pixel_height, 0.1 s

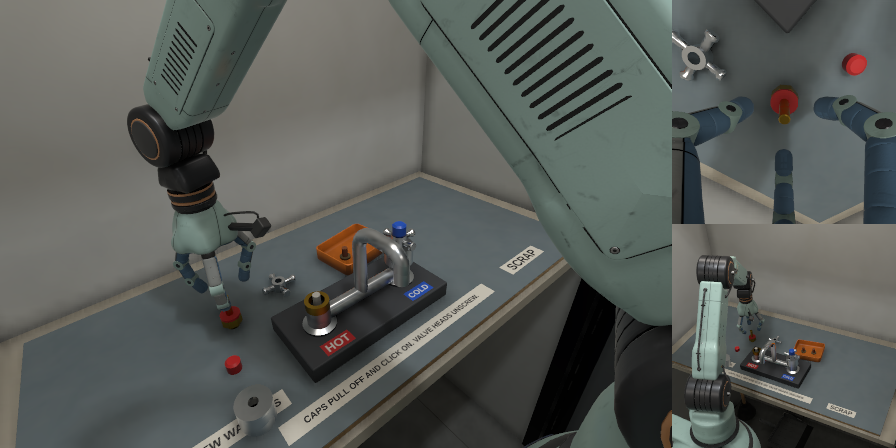R -209 360 431, 1 100 0, -66 0 -75, 59, tips 0 -38 147, 32 19 147, -33 19 146. Base. Camera 456, -4 51 86, 100 8 0

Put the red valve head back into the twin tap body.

R220286094500497501501t500500500i500500500m500500500 B500500500
